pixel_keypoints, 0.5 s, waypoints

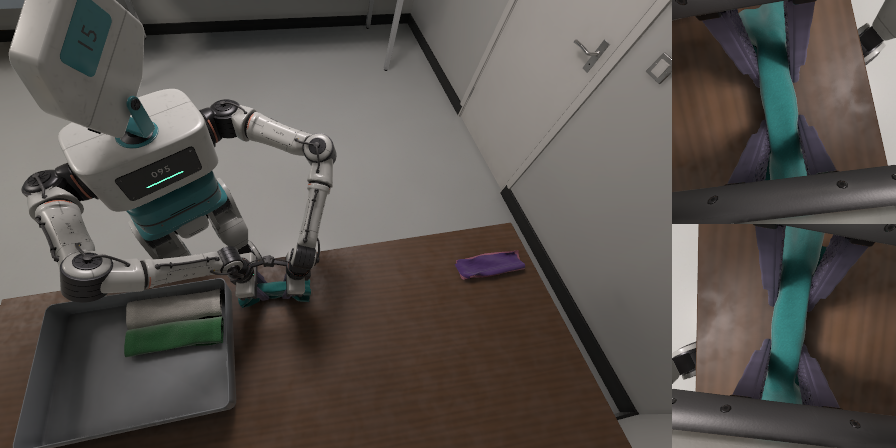R -237 222 1097, 18 48 86, 10 86 -50, 33. L -166 219 1105, -30 50 81, -10 -86 50, 35. Base. Camera 1888, 6 -51 -86

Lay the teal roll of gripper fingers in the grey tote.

R413575478427585478427604482 L457571479450582479450602483
